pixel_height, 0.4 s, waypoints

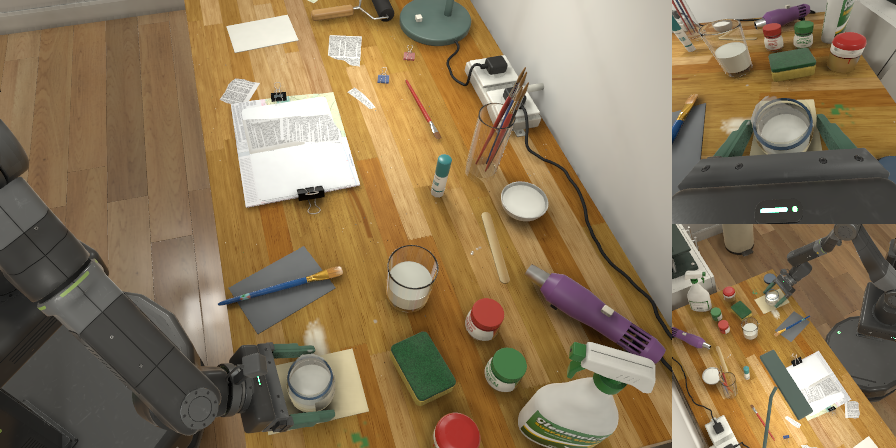R -33 844 300, 81 53 26, 30 0 -95, 92. Camera 871, 0 82 57, 100 0 0

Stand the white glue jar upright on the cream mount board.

R308381036500500500500
